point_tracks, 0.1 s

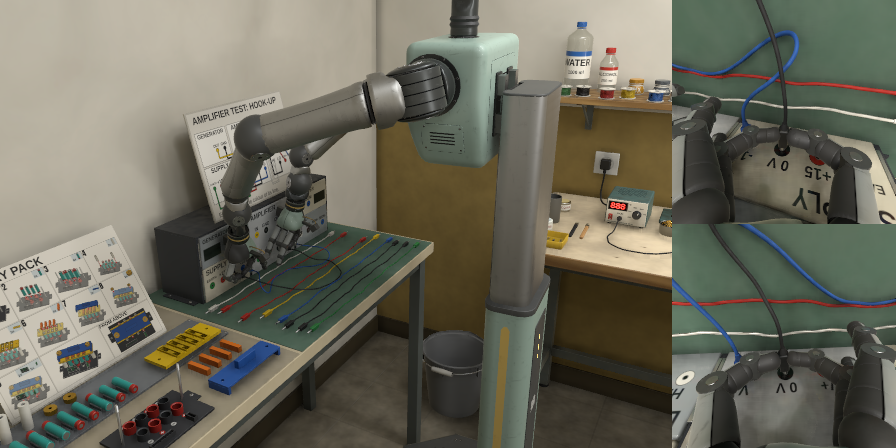R -155 81 1965, -19 88 43, -48 30 -83, 5, tips 0 -13 128, 23 77 145, 0 10 130, -23 77 145. L -271 151 1792, -5 77 63, -56 51 -66, 5, tips 0 12 128, 23 -77 145, 0 -11 130, -23 -77 145. Base. Camera 815, -3 -93 -36
0: (291.9, 214.8, 1.913)
1: (287.9, 247.4, 1.975)
2: (283.5, 250.1, 1.954)
3: (0.000, -0.013, 0.128)
4: (0.023, 0.077, 0.145)
5: (0.000, 0.010, 0.130)
6: (-0.023, 0.077, 0.145)
10: (238.2, 244.4, 1.716)
11: (237.5, 278.5, 1.783)
12: (243.3, 273.4, 1.800)
13: (0.000, 0.012, 0.128)
14: (0.023, -0.077, 0.145)
15: (0.000, -0.011, 0.130)
16: (-0.023, -0.077, 0.145)
base: (0.000, 0.000, 0.000)

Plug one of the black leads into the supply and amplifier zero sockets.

0: (290.9, 214.7, 1.915)
1: (286.3, 247.4, 1.975)
2: (282.8, 249.6, 1.959)
3: (0.000, -0.001, 0.121)
4: (0.023, 0.076, 0.145)
5: (0.000, -0.009, 0.117)
10: (237.0, 244.0, 1.718)
11: (236.9, 277.5, 1.787)
12: (241.5, 273.5, 1.800)
13: (0.000, 0.000, 0.119)
15: (0.000, 0.009, 0.117)
